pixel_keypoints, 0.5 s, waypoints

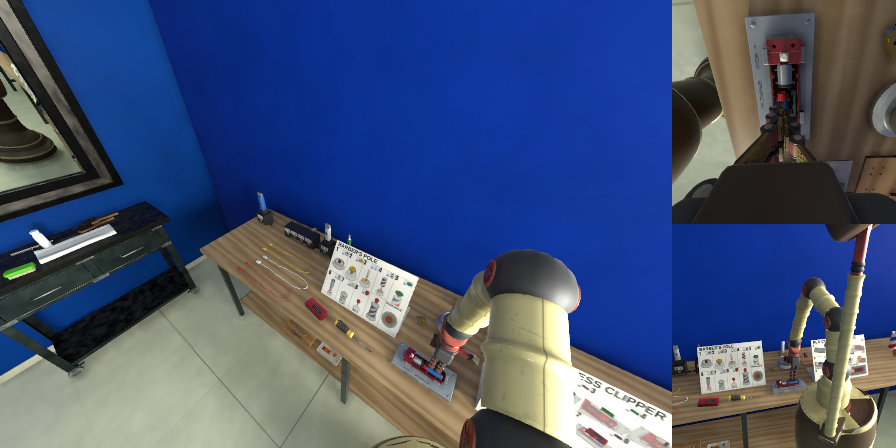R 374 536 860, 0 81 58, 58 -47 66, 0. Base. Camera 1014, 0 -81 -59

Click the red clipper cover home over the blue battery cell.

R586649479577685465582665497 B500500500
